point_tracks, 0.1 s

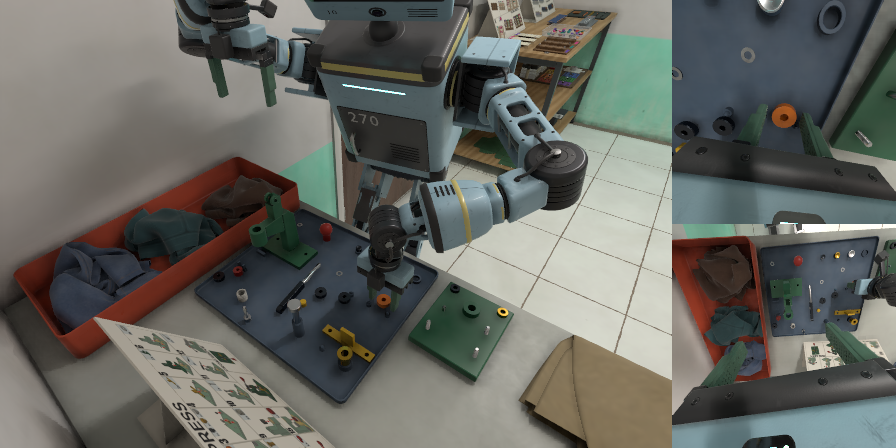R -174 -251 719, 5 77 64, 87 28 -40, 110. L 107 169 838, 5 77 64, 78 36 -50, 46. Base. Camera 701, -5 -77 -64
0: (230.8, 24.7, 0.642)
1: (219.9, 88.9, 0.745)
2: (271.8, 98.4, 0.693)
10: (384.3, 260.5, 0.761)
11: (395.2, 305.0, 0.821)
12: (370.3, 291.4, 0.854)
base: (0.000, 0.000, 0.000)

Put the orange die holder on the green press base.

10: (384.3, 260.5, 0.761)
11: (387.4, 300.8, 0.831)
12: (377.6, 295.4, 0.844)
